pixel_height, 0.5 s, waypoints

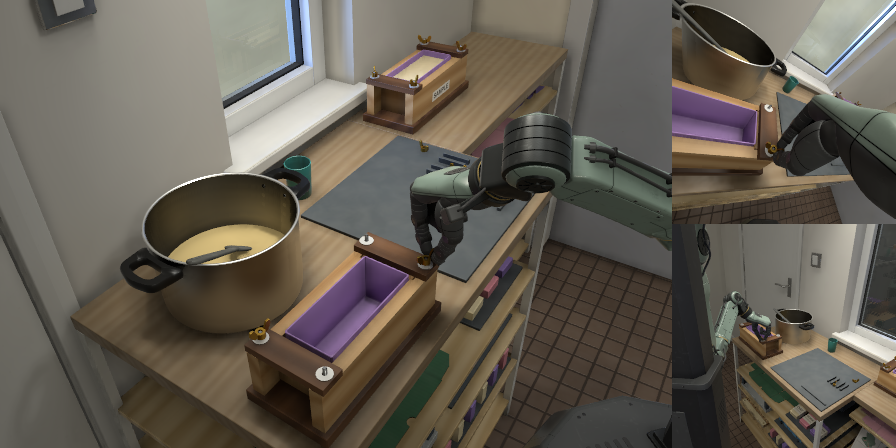R 117 569 693, -5 100 5, -48 -7 88, 0, tips 19 43 148, 22 68 150, 8 53 80, -13 51 71. Base. Camera 703, -3 60 80, 100 4 0

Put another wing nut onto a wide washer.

R432247134500500500506t500496500i499506500m500500507r500498508 B500500500
